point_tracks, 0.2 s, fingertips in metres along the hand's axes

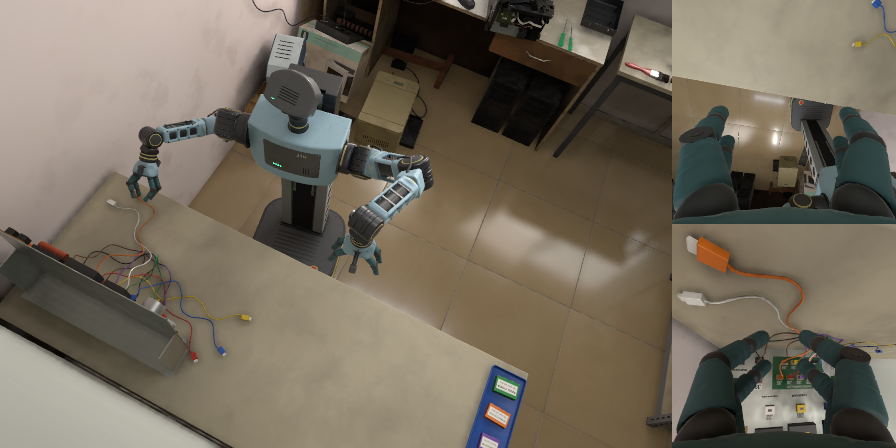R -714 -106 1827, -25 92 30, 96 28 -5, 30, tips 18 -23 131, 19 23 131, -19 23 131, -19 -23 131. L 54 98 1387, -8 45 89, -96 -28 5, 112, tips 19 66 131, 19 -66 131, -19 -66 131, -19 66 131. Base. Camera 1730, 8 -46 -89
0: (146.3, 163.2, 1.791)
1: (135.5, 192.4, 1.828)
2: (148.1, 196.2, 1.825)
3 thumb: (0.018, -0.023, 0.131)
4 index: (0.019, 0.023, 0.131)
5 middle: (-0.019, 0.023, 0.131)
6 ring: (-0.019, -0.023, 0.131)
10: (359.7, 239.8, 1.281)
11: (331.7, 251.3, 1.391)
12: (376.8, 264.7, 1.384)
13 thumb: (0.019, 0.066, 0.131)
14 index: (0.019, -0.066, 0.131)
15 middle: (-0.019, -0.066, 0.131)
16 ring: (-0.019, 0.066, 0.131)
base: (0.000, 0.000, 0.000)

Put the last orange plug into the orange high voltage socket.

0: (147.4, 168.1, 1.781)
1: (134.8, 196.4, 1.819)
2: (148.0, 201.2, 1.815)
3 thumb: (0.018, -0.025, 0.131)
4 index: (0.019, 0.025, 0.131)
5 middle: (-0.019, 0.025, 0.131)
6 ring: (-0.019, -0.025, 0.131)
10: (359.8, 239.8, 1.281)
11: (331.8, 251.2, 1.391)
12: (376.8, 264.7, 1.384)
